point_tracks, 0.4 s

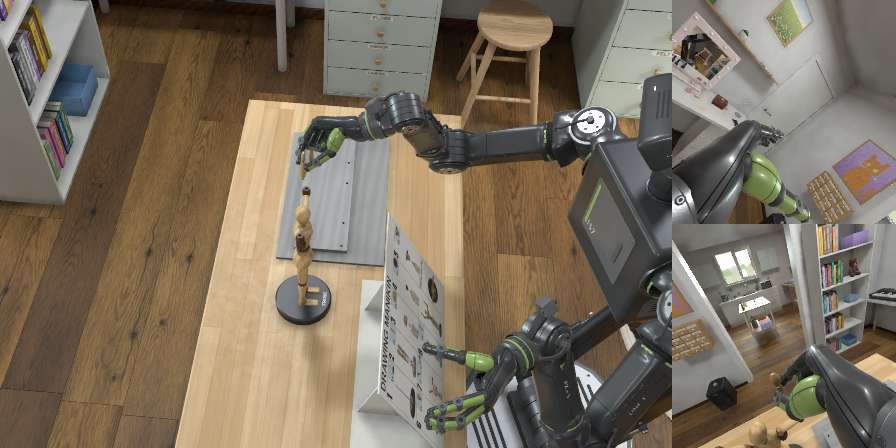R -60 -122 1608, -59 80 14, -72 -59 36, 0, tips 15 37 123, 16 59 124, 7 45 62, -10 43 56, -22 42 51. L 146 238 1229, -100 -5 -2, 2 -73 68, 96, tips 15 12 123, 21 -106 124, 4 -106 125, -13 -107 122, -28 -104 102. Base. Camera 1599, 3 -61 -79
0: (340.1, 112.4, 1.591)
1: (308.1, 164.6, 1.604)
2: (301.0, 158.8, 1.611)
3: (0.015, 0.037, 0.123)
4: (0.016, 0.059, 0.124)
5: (0.007, 0.045, 0.062)
6: (-0.010, 0.043, 0.056)
7: (-0.022, 0.042, 0.051)
10: (509.8, 382.9, 1.232)
11: (429.0, 347.6, 1.269)
12: (433.7, 413.5, 1.190)
13: (0.015, 0.012, 0.123)
14: (0.021, -0.106, 0.124)
15: (0.004, -0.106, 0.125)
16: (-0.013, -0.107, 0.122)
17: (-0.028, -0.104, 0.102)
base: (0.000, 0.000, 0.000)

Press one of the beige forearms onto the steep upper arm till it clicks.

0: (339.1, 140.8, 1.544)
1: (306.2, 194.3, 1.557)
2: (298.9, 188.3, 1.564)
3: (0.016, 0.042, 0.122)
4: (0.017, 0.054, 0.123)
7: (-0.021, 0.041, 0.051)
10: (509.8, 383.2, 1.232)
11: (429.0, 347.9, 1.269)
12: (433.7, 413.8, 1.190)
